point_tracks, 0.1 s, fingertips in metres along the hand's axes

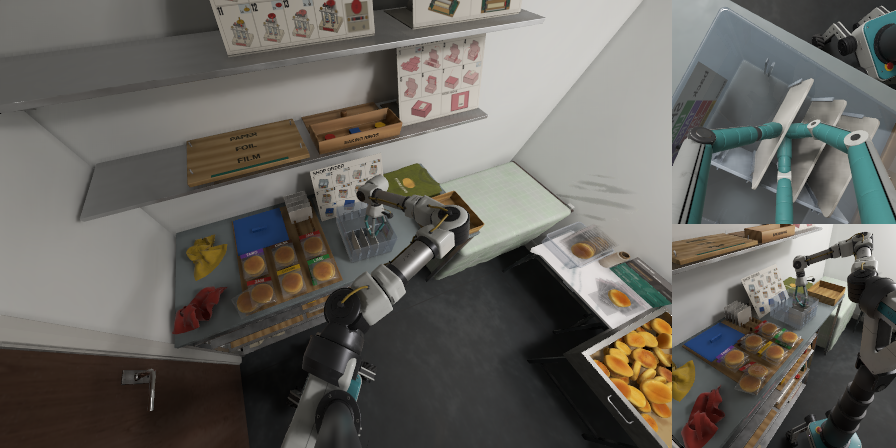R 190 56 1139, 6 75 66, -96 23 -17, 0, tips 0 -8 199, 4 3 199, -5 3 199. Base. Head -68 56. Camera 1097, 0 -55 -84
0: (373.6, 216.0, 1.059)
1: (374.2, 233.7, 1.140)
2: (370.5, 234.6, 1.137)
3 thumb: (0.000, -0.008, 0.199)
4 index: (0.004, 0.003, 0.199)
5 middle: (-0.005, 0.003, 0.199)
base: (0.000, 0.000, 0.000)
head: (-1.190, 0.982)

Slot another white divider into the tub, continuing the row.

0: (373.4, 216.8, 1.063)
1: (374.1, 234.2, 1.145)
2: (370.2, 235.1, 1.142)
3 thumb: (0.000, 0.002, 0.195)
4 index: (-0.008, -0.005, 0.194)
5 middle: (0.008, -0.004, 0.193)
head: (-1.188, 0.982)
